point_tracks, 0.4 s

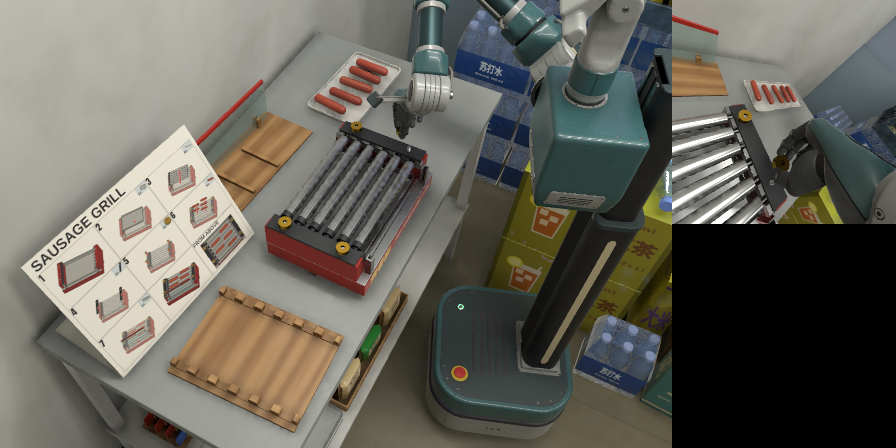R 147 -215 1468, -2 61 79, -11 -79 60, 18, tips 16 31 124, 21 64 125, 4 65 125, -12 59 122, -28 61 109. Base. Camera 1196, 1 -61 -79
0: (406.3, 86.3, 1.373)
1: (401.9, 133.7, 1.456)
2: (399.0, 121.7, 1.480)
3: (0.016, 0.031, 0.124)
4: (0.021, 0.064, 0.125)
5: (0.004, 0.065, 0.125)
6: (-0.012, 0.059, 0.122)
7: (-0.028, 0.061, 0.109)
base: (0.000, 0.000, 0.000)

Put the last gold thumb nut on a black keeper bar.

0: (422.6, 96.0, 1.365)
1: (417.2, 140.8, 1.453)
2: (415.2, 133.3, 1.467)
3: (0.017, 0.049, 0.118)
4: (0.020, 0.054, 0.122)
5: (0.004, 0.057, 0.122)
7: (-0.027, 0.062, 0.109)
